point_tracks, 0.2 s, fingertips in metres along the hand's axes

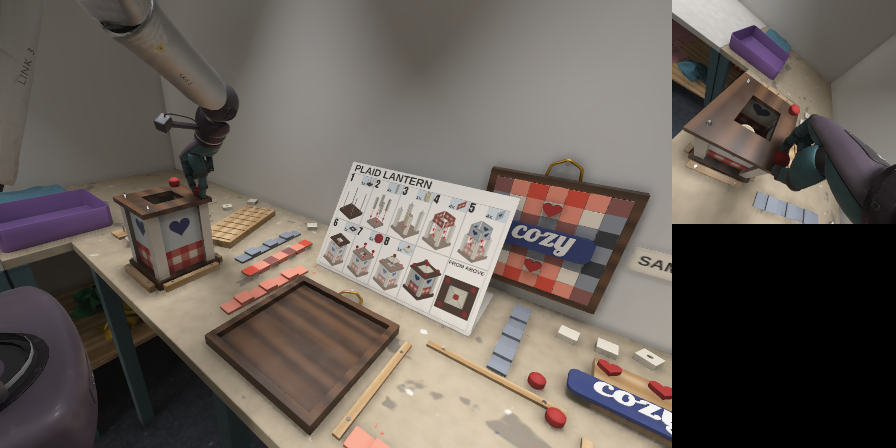R -334 -83 764, -4 91 40, -75 -30 60, 11, tips 14 28 125, 15 63 125, 7 45 62, -10 43 56, -22 42 51. Base. Camera 466, 4 -91 -41
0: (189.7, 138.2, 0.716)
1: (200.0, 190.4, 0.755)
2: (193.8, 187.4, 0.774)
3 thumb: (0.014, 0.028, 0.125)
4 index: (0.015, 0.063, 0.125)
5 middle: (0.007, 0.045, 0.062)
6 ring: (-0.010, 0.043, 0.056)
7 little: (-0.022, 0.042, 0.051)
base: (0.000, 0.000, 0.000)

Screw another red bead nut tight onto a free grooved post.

0: (189.5, 138.7, 0.714)
1: (196.5, 190.7, 0.755)
2: (197.2, 188.1, 0.772)
3 thumb: (0.016, 0.034, 0.124)
4 index: (0.015, 0.059, 0.124)
5 middle: (0.007, 0.044, 0.064)
6 ring: (-0.010, 0.043, 0.057)
7 little: (-0.022, 0.042, 0.052)
